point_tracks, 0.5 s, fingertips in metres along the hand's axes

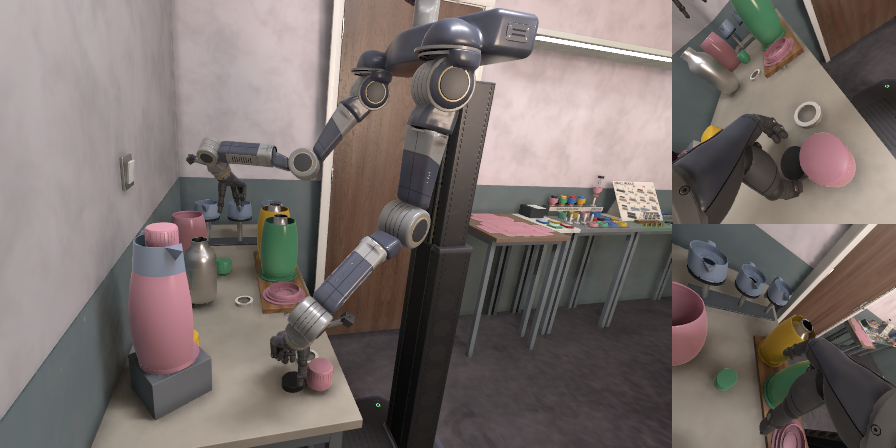R -380 -64 1298, -5 95 30, 35 -26 90, 96, tips 15 -12 123, 23 104 125, 6 107 125, -10 40 66, -21 39 60. L -100 350 870, -7 96 29, 43 29 -85, 68, tips 15 -6 124, 24 -88 125, 6 -88 125, -10 -40 66, -21 -39 59. Base. Camera 635, 8 -95 -29
0: (228.2, 172.1, 1.263)
1: (219.1, 208.9, 1.246)
2: (239.0, 201.9, 1.350)
3 thumb: (0.015, -0.012, 0.123)
4 index: (0.023, 0.104, 0.125)
5 middle: (0.006, 0.107, 0.125)
6 ring: (-0.010, 0.040, 0.066)
7 little: (-0.021, 0.039, 0.060)
10: (295.3, 324.4, 0.835)
11: (299.8, 379.9, 0.832)
12: (287.7, 356.8, 0.907)
13 thumb: (0.015, -0.006, 0.124)
14 index: (0.024, -0.088, 0.125)
15 middle: (0.006, -0.088, 0.125)
16 ring: (-0.010, -0.040, 0.066)
17 little: (-0.021, -0.039, 0.059)
base: (0.000, 0.000, 0.000)

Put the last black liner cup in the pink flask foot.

0: (228.3, 172.1, 1.263)
1: (219.2, 208.9, 1.246)
2: (239.1, 202.0, 1.350)
3 thumb: (0.015, -0.013, 0.123)
4 index: (0.023, 0.106, 0.125)
5 middle: (0.007, 0.107, 0.126)
10: (294.7, 332.2, 0.835)
11: (298.8, 387.8, 0.833)
12: (286.8, 363.7, 0.908)
13 thumb: (0.015, -0.005, 0.124)
14 index: (0.024, -0.089, 0.125)
15 middle: (0.006, -0.089, 0.125)
16 ring: (-0.010, -0.041, 0.066)
17 little: (-0.021, -0.039, 0.060)
